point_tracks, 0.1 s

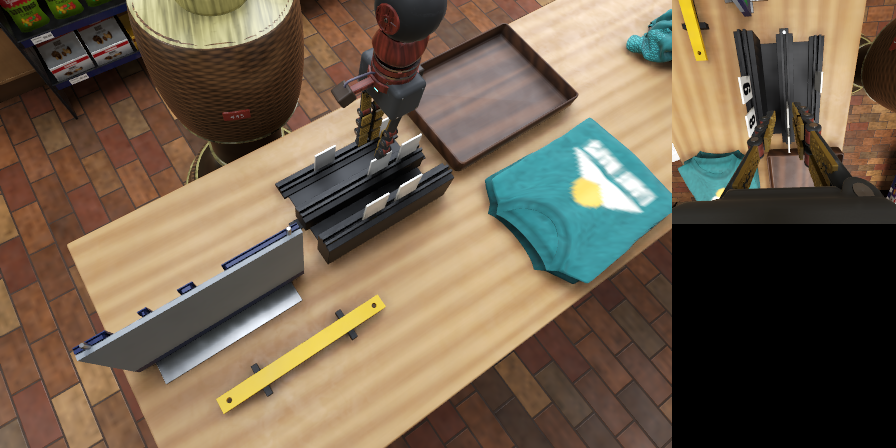R 68 -144 749, -6 39 92, -54 -79 30, 28. Camera 1627, 6 -39 -92
0: (385.9, 94.1, 0.639)
1: (381.9, 150.4, 0.742)
2: (366.2, 130.3, 0.756)

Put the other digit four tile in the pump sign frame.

0: (394.4, 101.5, 0.688)
1: (390.2, 153.1, 0.791)
2: (375.3, 134.2, 0.805)
